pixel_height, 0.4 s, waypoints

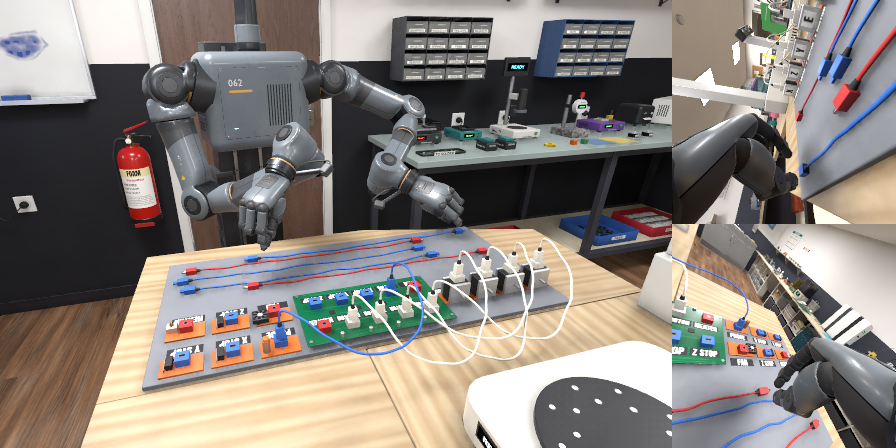R -148 346 692, -14 98 -15, -44 -20 -88, 0, tips 17 37 123, 24 55 125, 6 44 75, -13 40 67. L 302 394 910, 69 70 16, -48 28 83, 11, tips 17 -27 124, 25 -65 125, 6 -44 75, -13 -40 66. Base. Camera 444, 0 41 91, 100 1 0

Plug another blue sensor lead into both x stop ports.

R262234090506477544500t499500500i500500500m500500500r500500499 L452218050500500500499t500500500i500500500m500500500r500499499 B500500500
